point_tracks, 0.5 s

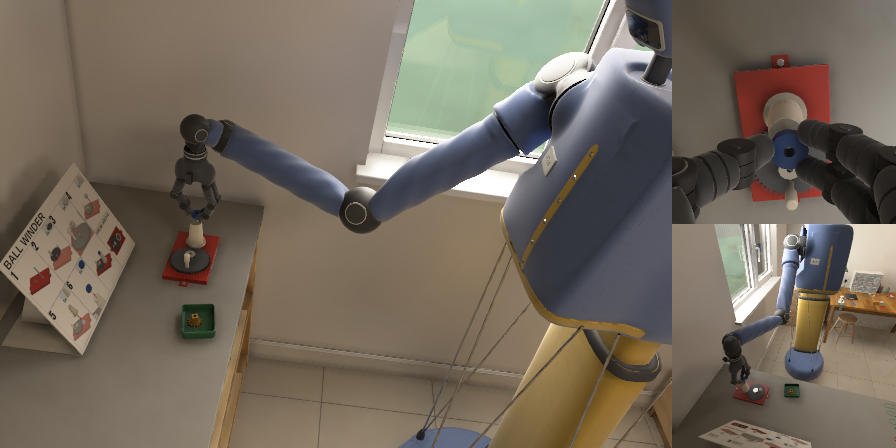R -398 -38 1746, -14 78 61, 97 22 -7, 16, tips 0 -19 176, 15 19 178, -15 20 178. Base. Camera 1237, 14 -78 -61
0: (194.3, 174.4, 1.674)
1: (188.4, 208.2, 1.748)
2: (200.4, 211.0, 1.745)
3: (0.000, -0.019, 0.176)
4: (0.015, 0.019, 0.178)
5: (-0.015, 0.020, 0.178)
base: (0.000, 0.000, 0.000)

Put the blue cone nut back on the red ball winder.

0: (194.1, 176.8, 1.680)
1: (190.4, 210.9, 1.753)
2: (197.4, 212.6, 1.752)
3: (0.000, -0.002, 0.168)
4: (0.015, 0.004, 0.172)
5: (-0.015, 0.004, 0.172)
